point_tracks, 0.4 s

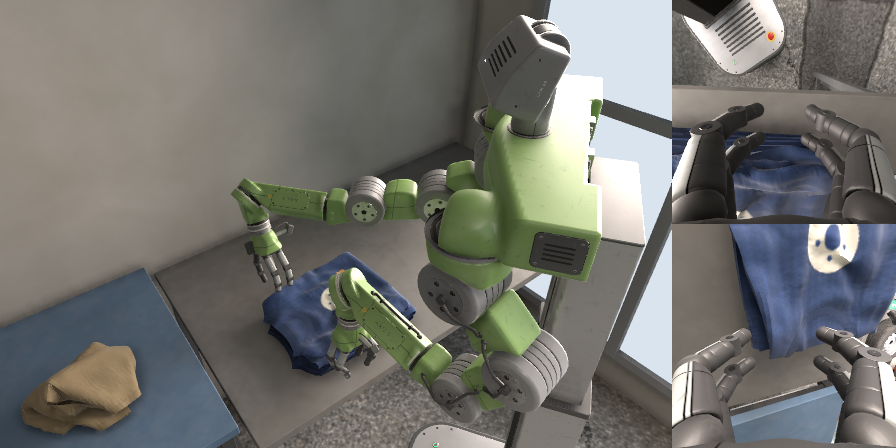R -164 153 1396, 23 90 37, 53 20 -82, 69, tips 18 -43 147, 18 43 146, -18 43 147, -18 -43 147. L 41 340 1243, 5 80 60, -81 39 -44, 43, tips 18 29 146, 18 -30 147, -18 -30 147, -18 29 147. Base. Camera 1106, -6 -79 -60
0: (263.0, 240.0, 1.352)
1: (268.5, 274.1, 1.433)
2: (282.7, 283.4, 1.359)
3: (0.018, -0.043, 0.147)
4: (0.018, 0.043, 0.146)
5: (-0.018, 0.043, 0.147)
6: (-0.018, -0.043, 0.147)
10: (350.2, 328.8, 1.170)
11: (341.5, 368.1, 1.229)
12: (362.0, 355.1, 1.257)
13: (0.018, 0.029, 0.146)
14: (0.018, -0.030, 0.147)
15: (-0.018, -0.030, 0.147)
16: (-0.018, 0.029, 0.147)
base: (0.000, 0.000, 0.000)

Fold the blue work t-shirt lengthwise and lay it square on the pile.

0: (263.0, 240.0, 1.352)
1: (268.6, 274.1, 1.432)
2: (282.8, 283.4, 1.359)
4: (0.018, 0.043, 0.147)
10: (351.5, 315.6, 1.157)
11: (342.8, 356.0, 1.215)
12: (363.4, 343.2, 1.243)
13: (0.018, 0.030, 0.147)
14: (0.018, -0.029, 0.147)
